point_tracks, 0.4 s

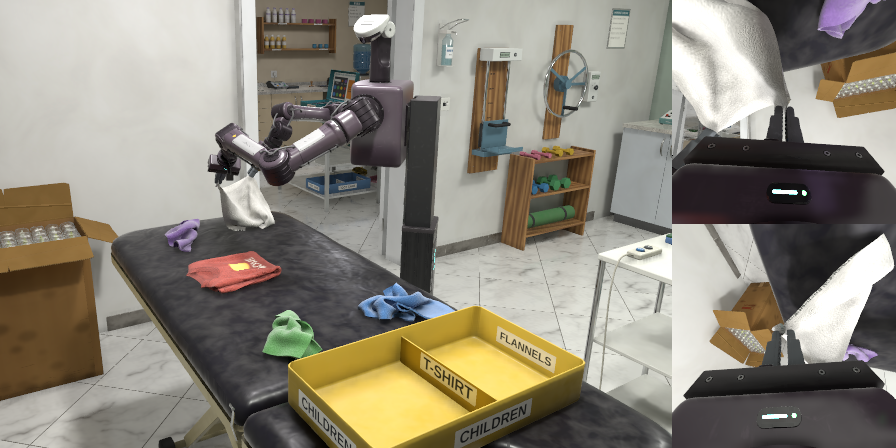R -331 -200 2376, -59 74 31, 35 59 -73, 8. L -437 -163 2255, -36 50 78, -93 -11 -36, 4. Base. Camera 1576, 2 -95 -31
0: (267.6, 148.0, 2.339)
1: (249.7, 170.0, 2.387)
2: (251.5, 173.8, 2.366)
10: (224.7, 160.2, 2.161)
11: (214.4, 178.7, 2.251)
12: (220.7, 179.5, 2.259)
base: (0.000, 0.000, 0.000)

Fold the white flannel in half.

0: (266.2, 138.0, 2.336)
1: (245.4, 159.0, 2.372)
2: (248.2, 162.9, 2.358)
10: (226.7, 151.4, 2.125)
11: (213.7, 169.3, 2.211)
12: (219.0, 170.4, 2.220)
